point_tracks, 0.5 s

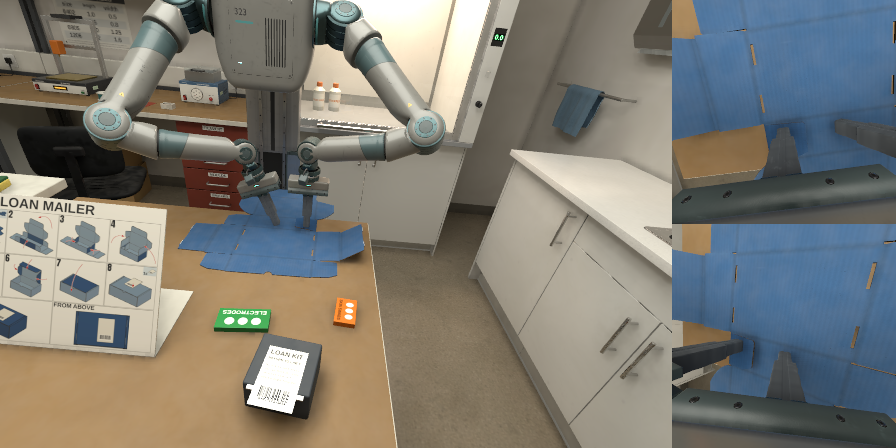R -208 -10 1110, 29 82 50, -96 25 16, 0. L -102 -5 1111, -10 85 52, -100 -9 -5, 0. Base. Camera 1388, 9 -85 -52
0: (260.9, 190.0, 1.050)
1: (277.6, 219.5, 1.108)
2: (272.3, 220.9, 1.111)
10: (307.4, 190.4, 1.049)
11: (302.7, 221.4, 1.111)
12: (308.5, 221.9, 1.112)
base: (0.000, 0.000, 0.000)

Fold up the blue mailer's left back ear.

0: (231.1, 174.4, 1.022)
1: (241.8, 207.4, 1.084)
2: (236.0, 207.6, 1.084)
10: (302.1, 182.1, 1.034)
11: (286.3, 210.4, 1.089)
12: (291.9, 212.6, 1.093)
